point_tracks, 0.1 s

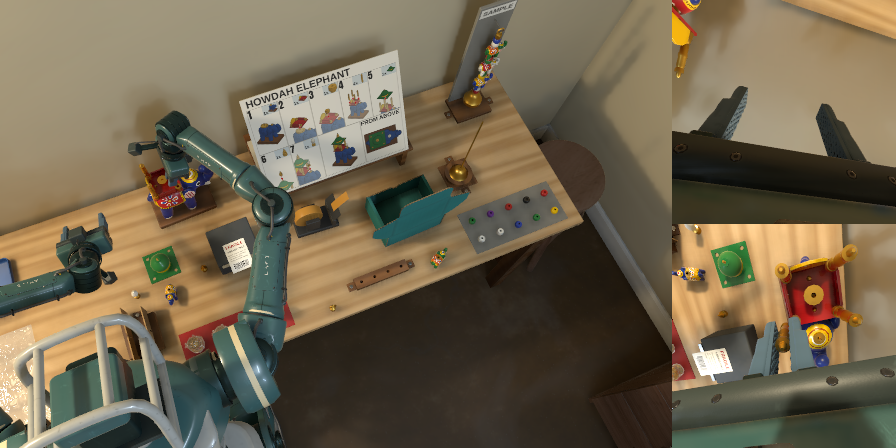R -416 -115 1473, -26 47 84, -42 -84 34, 12. L -606 3 1404, -35 -51 78, -91 38 -15, 76. Base. Camera 2325, 2 -37 -93
0: (171.4, 150.0, 1.372)
1: (172.4, 182.7, 1.468)
2: (168.2, 172.3, 1.479)
10: (83.9, 251.8, 1.310)
11: (63.9, 231.9, 1.397)
12: (102.8, 216.7, 1.412)
base: (0.000, 0.000, 0.000)

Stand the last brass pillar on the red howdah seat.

0: (170.6, 147.5, 1.378)
1: (171.3, 179.0, 1.475)
2: (167.9, 170.4, 1.484)
10: (84.1, 251.7, 1.310)
11: (64.1, 231.8, 1.397)
12: (102.9, 216.7, 1.412)
